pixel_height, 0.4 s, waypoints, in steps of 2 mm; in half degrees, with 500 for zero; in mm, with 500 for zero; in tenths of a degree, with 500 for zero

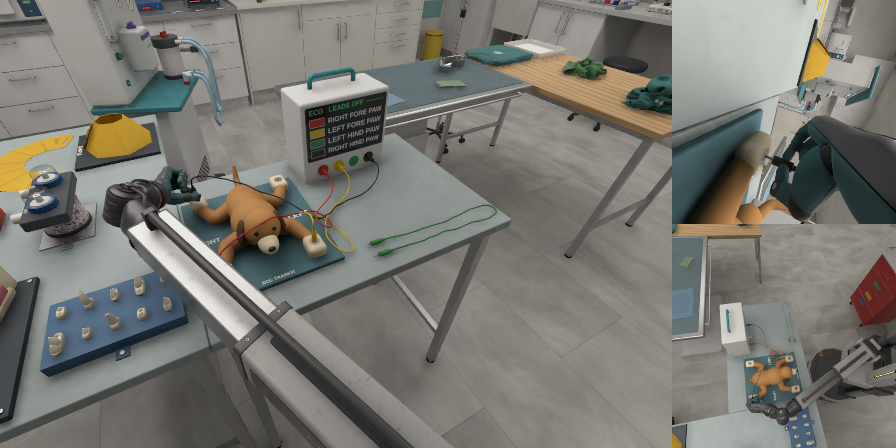R -360 517 693, 65 47 59, -68 2 73, 0, tips 18 36 104, 19 57 104, 7 32 70, -8 29 64, -17 31 57. Base. Camera 1437, 0 67 74, 100 0 0

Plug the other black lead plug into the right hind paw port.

R197192459t501507496i502491495m500500500r500500499l501500501
